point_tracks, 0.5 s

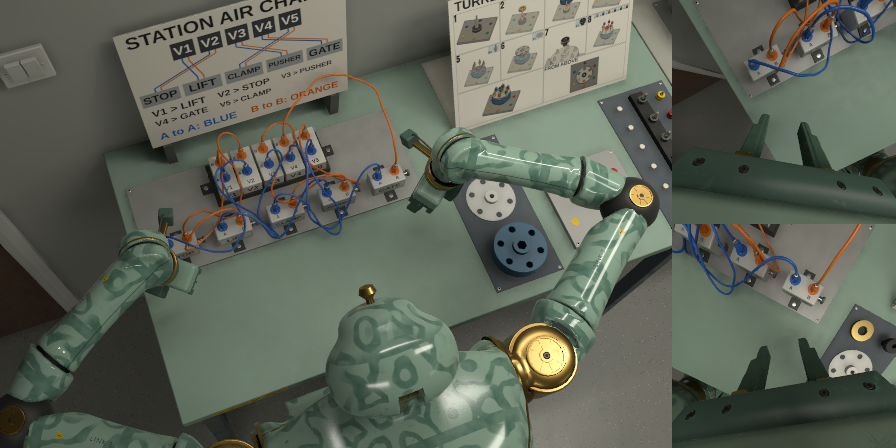R 159 -52 1475, -22 29 93, 49 -80 36, 41. L -284 96 1395, 4 20 98, 94 32 -11, 41. Base. Camera 1461, 3 -39 -92
0: (440.3, 173.3, 1.363)
1: (411.4, 208.0, 1.464)
2: (425.7, 183.0, 1.486)
10: (159.1, 266.6, 1.278)
11: (192.1, 282.2, 1.392)
12: (161.0, 271.1, 1.398)
base: (0.000, 0.000, 0.000)

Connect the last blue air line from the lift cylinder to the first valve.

done
